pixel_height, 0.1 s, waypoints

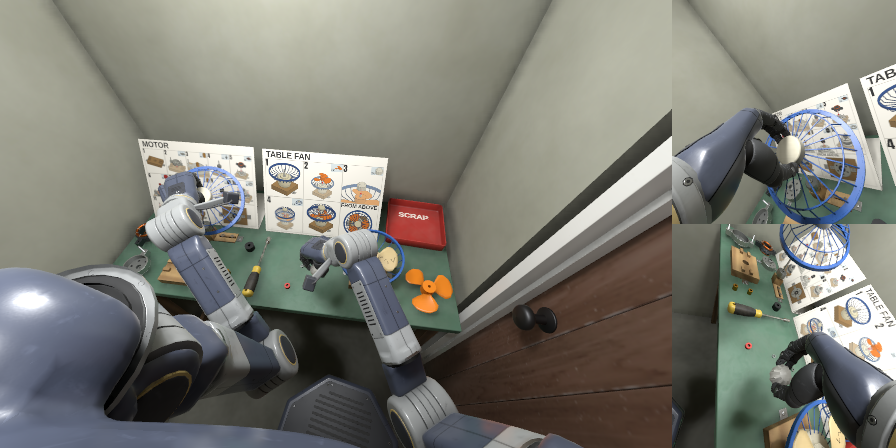R -55 603 322, 1 100 0, -74 0 68, 25, tips 15 26 124, 24 65 125, 6 67 126, -10 43 56, -22 42 51. L -358 449 455, -20 84 50, 42 54 -73, 38, tips 15 -20 124, 24 -73 125, 7 -72 126, -10 -43 56, -22 -42 51. Base. Camera 740, 0 78 63, 100 0 0

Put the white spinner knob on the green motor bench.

R318277078500536501486t503525492i498488496m500487495r500500500l501499501 L199195291499500499485t505457483i497523494m500520492r500500500l501500500 B500500500
